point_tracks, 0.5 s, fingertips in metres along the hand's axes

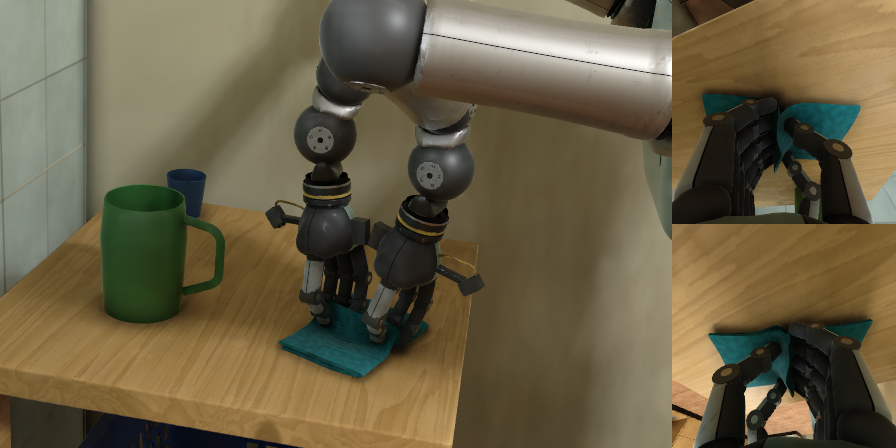R -7 114 1336, 3 96 29, 53 -26 81, 10, tips 0 -12 143, 23 15 146, 0 16 147, -23 15 146. L 57 134 1301, -27 85 45, -52 26 -81, 9, tips 0 8 143, 23 -17 145, 0 -18 147, -23 -15 147. Camera 615, 9 -93 -36
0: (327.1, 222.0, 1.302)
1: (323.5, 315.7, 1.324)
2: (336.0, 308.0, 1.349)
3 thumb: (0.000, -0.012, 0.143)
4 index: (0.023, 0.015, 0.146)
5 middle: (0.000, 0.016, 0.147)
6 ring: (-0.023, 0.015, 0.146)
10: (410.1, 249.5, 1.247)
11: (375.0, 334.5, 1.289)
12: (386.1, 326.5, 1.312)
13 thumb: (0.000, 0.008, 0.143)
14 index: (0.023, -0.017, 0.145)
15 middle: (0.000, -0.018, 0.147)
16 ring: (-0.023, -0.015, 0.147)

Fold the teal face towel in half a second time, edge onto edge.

0: (327.6, 213.0, 1.298)
1: (326.5, 305.8, 1.325)
2: (334.8, 300.8, 1.341)
3 thumb: (0.000, 0.002, 0.138)
4 index: (0.023, 0.017, 0.147)
5 middle: (0.000, 0.015, 0.147)
10: (411.3, 239.8, 1.243)
11: (377.8, 324.3, 1.289)
12: (385.6, 318.8, 1.305)
13 thumb: (0.000, -0.002, 0.138)
14 index: (0.023, -0.020, 0.147)
15 middle: (0.000, -0.014, 0.146)
16 ring: (-0.023, -0.013, 0.146)
